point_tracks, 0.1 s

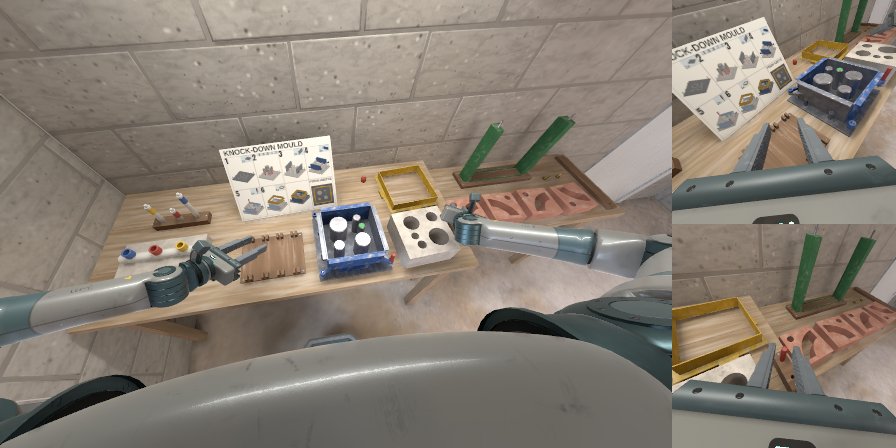R 464 -62 857, 35 -31 88, 91 36 -23, 31. L -254 64 708, 43 -27 86, 85 44 -28, 50. Base. Head -9 57. Camera 1617, 0 -54 -84
0: (461.0, 215.8, 0.751)
1: (449.6, 204.6, 0.863)
2: (463.3, 209.2, 0.851)
10: (221.9, 258.8, 0.604)
11: (263.0, 248.3, 0.698)
12: (246.5, 238.1, 0.718)
base: (0.000, 0.000, 0.000)
head: (-0.152, 0.998)

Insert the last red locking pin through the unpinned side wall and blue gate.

0: (460.4, 214.9, 0.760)
1: (450.3, 204.1, 0.872)
2: (463.7, 209.0, 0.859)
10: (221.8, 258.9, 0.604)
11: (263.0, 248.4, 0.697)
12: (246.4, 238.2, 0.717)
head: (-0.150, 0.997)
